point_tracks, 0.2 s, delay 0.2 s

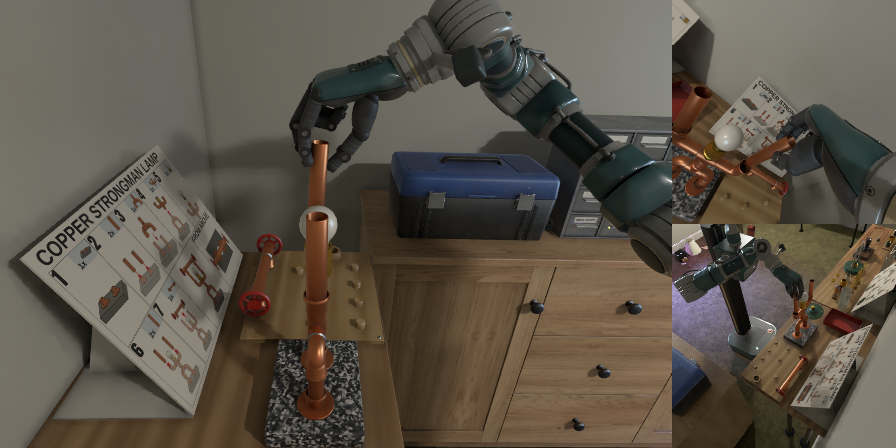R -19 -83 509, -34 78 53, -94 -26 -21, 15, tips 15 31 124, 22 62 126, 4 60 126, -10 40 66, -22 39 59. Base. Camera 1327, 3 -88 -46
0: (354.6, 62.4, 0.444)
1: (333.0, 160.8, 0.512)
2: (306.7, 152.7, 0.505)
3: (0.015, 0.031, 0.124)
4: (0.022, 0.062, 0.126)
5: (0.004, 0.060, 0.126)
6: (-0.010, 0.040, 0.066)
7: (-0.022, 0.039, 0.059)
base: (0.000, 0.000, 0.000)

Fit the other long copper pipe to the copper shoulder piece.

0: (349.3, 75.6, 0.449)
1: (327.8, 170.3, 0.517)
2: (312.6, 166.5, 0.513)
3: (0.017, 0.047, 0.120)
4: (0.021, 0.051, 0.122)
5: (0.004, 0.057, 0.125)
7: (-0.021, 0.039, 0.059)
